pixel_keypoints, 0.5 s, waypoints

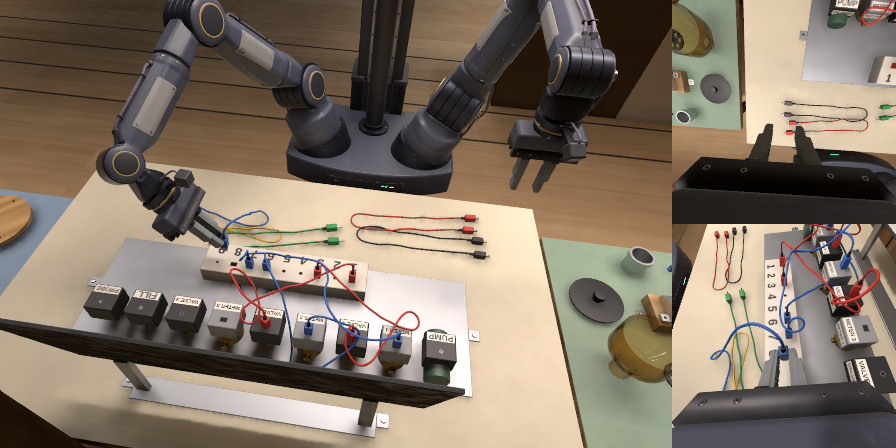R -237 28 872, 62 58 53, -14 74 -66, 13. L 352 -75 802, -3 66 75, -99 -13 7, 31. Base. Camera 797, 3 -66 -75

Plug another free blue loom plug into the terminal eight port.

R338487519389531506385543516 L713358501673434501703440500 B500500500
